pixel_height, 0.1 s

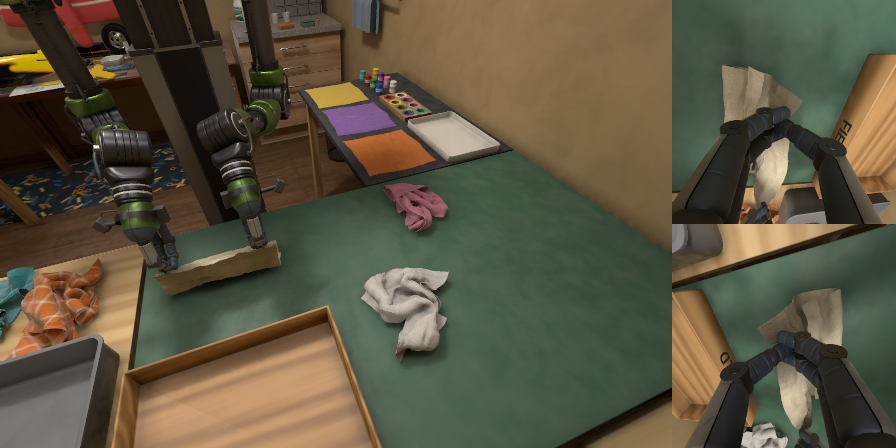R -368 486 389, 6 98 -17, -21 18 96, 0, tips 0 1 143, 12 1 145, -12 1 145. L -188 486 449, 6 98 -17, 41 -18 -89, 0, tips 0 -3 143, 12 -2 146, -12 -2 146. Base. Camera 600, -3 70 72, 100 4 0

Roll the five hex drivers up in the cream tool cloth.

R166254118492500497500t500522485i500481489m500481489 L255231118493500497500t500479486i500519489m500519489 B500500500
